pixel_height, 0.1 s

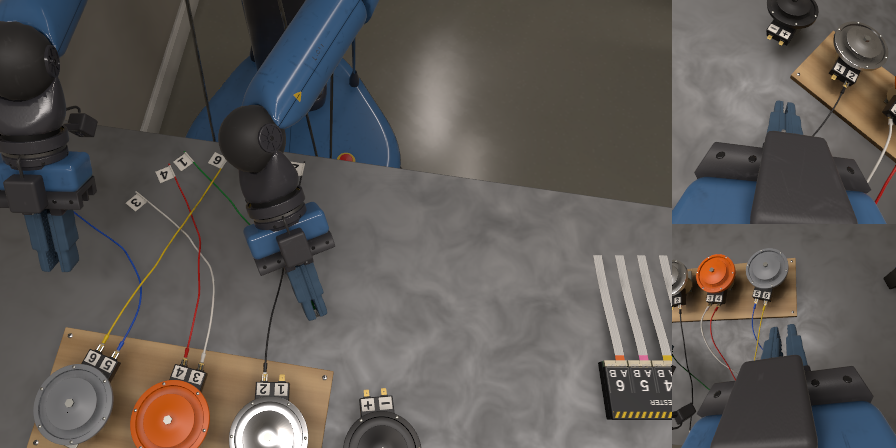R -320 657 210, -2 74 -67, -100 0 3, 12. L -28 736 172, 29 65 -70, -92 0 -39, 4. Camera 775, 0 93 36, 100 0 0

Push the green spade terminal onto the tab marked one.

R058256119 L306307068500516499501
